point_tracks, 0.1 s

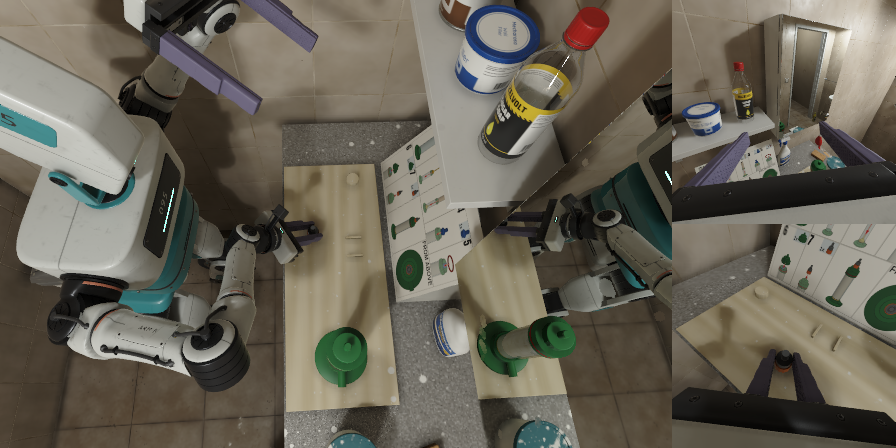R -62 20 1081, 54 -7 84, 56 78 -29, 31. L -68 -189 484, 81 57 14, -43 74 -52, 128. Base. Camera 1048, 3 -37 -93
0: (283.3, 234.7, 0.981)
1: (307.1, 223.1, 1.089)
2: (317.2, 237.7, 1.074)
10: (194.1, 2.6, 0.466)
11: (246.2, 102.5, 0.445)
12: (307.6, 36.3, 0.522)
base: (0.000, 0.000, 0.000)

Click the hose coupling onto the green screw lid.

0: (283.0, 233.7, 0.974)
1: (308.0, 223.5, 1.081)
2: (316.2, 235.4, 1.069)
10: (194.0, 2.7, 0.466)
11: (246.0, 102.5, 0.445)
12: (307.5, 36.4, 0.522)
